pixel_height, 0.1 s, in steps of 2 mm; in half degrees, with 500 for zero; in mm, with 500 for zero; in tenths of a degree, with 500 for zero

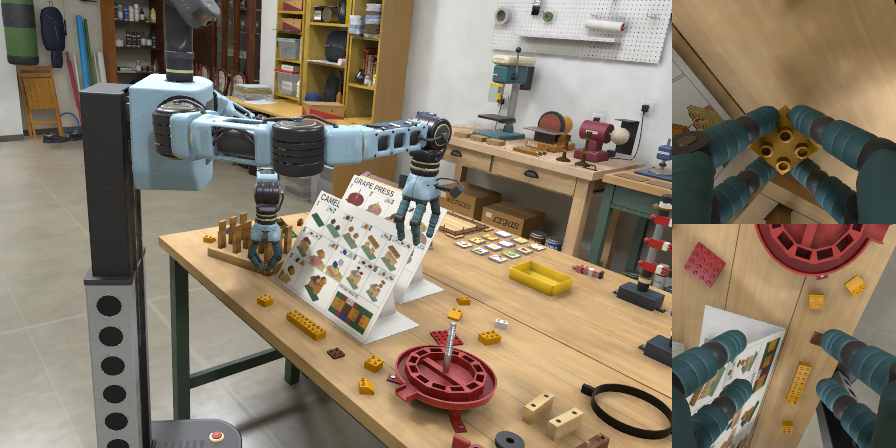R 204 401 1137, -1 100 0, -57 0 -82, 46, tips 19 -31 131, 19 31 131, -19 30 131, -19 -30 131. L -158 656 1485, 0 100 0, -100 0 -7, 4, tips 20 10 130, 19 -10 130, -19 -12 130, -19 11 131. Base. Camera 1501, 2 33 94, 100 -7 0

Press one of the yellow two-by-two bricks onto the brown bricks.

R415232550500500500501t500500500i500500500m500500500r500500500 L273239458500503500496t499490495i500519490m500519490r500479490 B500500500
